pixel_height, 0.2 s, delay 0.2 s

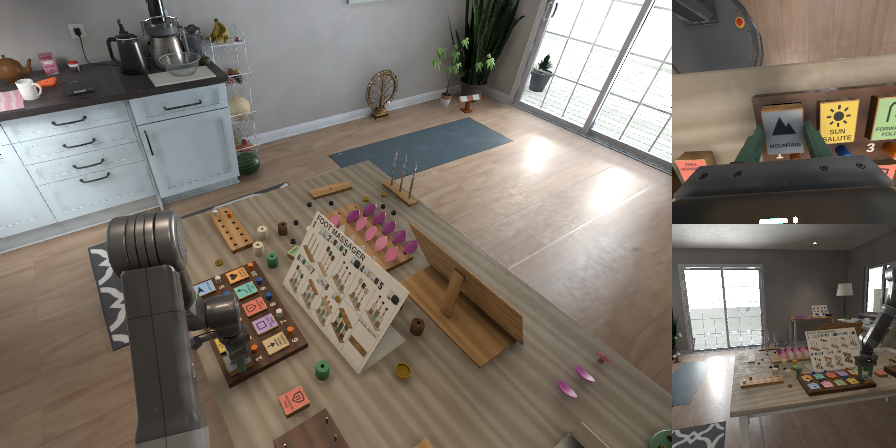R -249 994 566, 0 100 0, -53 0 85, 53. Base. Camera 1042, 2 65 76, 100 -3 0

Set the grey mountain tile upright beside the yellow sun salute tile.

R237360039500500500489 B500500500
